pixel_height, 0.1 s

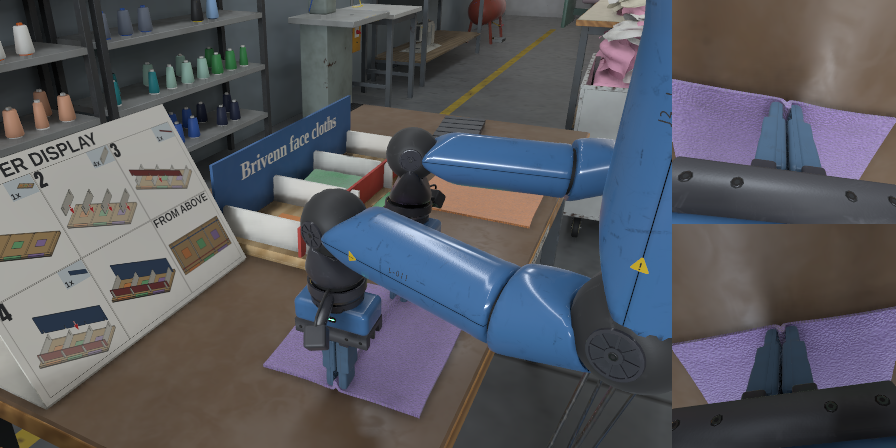R 99 511 805, -4 100 -6, 90 1 -44, 7. L 2 511 609, 3 100 7, -90 0 43, 6. Base. Camera 527, 0 44 90, 100 1 0

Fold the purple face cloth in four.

R400285024500500500501 L340368024500500500501 B500500500
